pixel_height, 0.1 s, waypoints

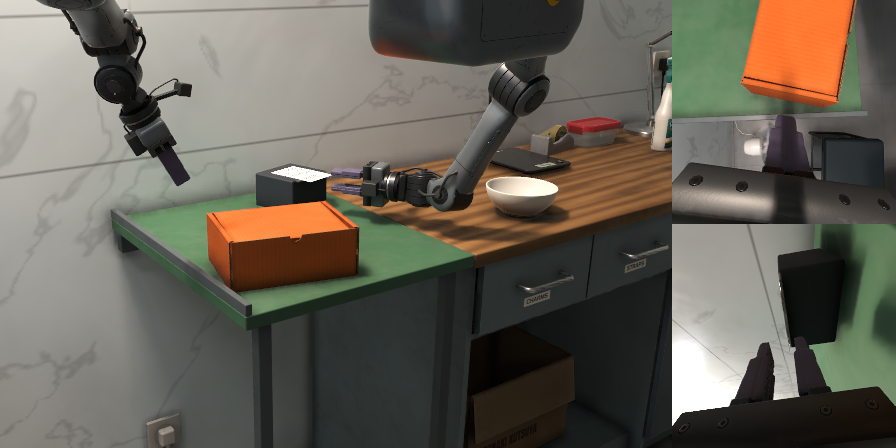R 10 500 1802, -92 1 40, 2 100 3, 26. L -278 383 1391, 40 88 24, 40 7 -92, 0. Base. Camera 587, 0 32 95, 100 -1 0

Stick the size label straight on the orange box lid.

R337180083497504503500 L179175204500500500500 B500501499
